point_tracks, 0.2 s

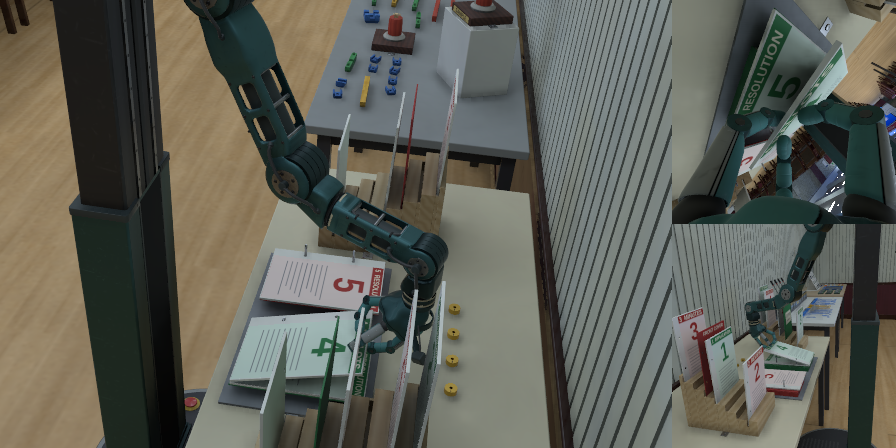R 44 222 1550, -68 52 51, -71 -64 -29, 20, tips 0 -4 147, 22 13 136, -22 13 136. Base. Camera 1900, 6 -82 -57
0: (405.2, 311.8, 1.489)
1: (365.9, 348.5, 1.556)
2: (350.7, 335.5, 1.544)
3: (0.000, -0.004, 0.147)
4: (0.022, 0.013, 0.136)
5: (-0.022, 0.013, 0.136)
base: (0.000, 0.000, 0.000)

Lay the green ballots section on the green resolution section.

0: (405.1, 317.9, 1.497)
1: (367.5, 355.1, 1.565)
2: (351.5, 342.0, 1.553)
3: (0.000, 0.014, 0.134)
4: (0.019, 0.011, 0.136)
5: (-0.019, 0.011, 0.136)
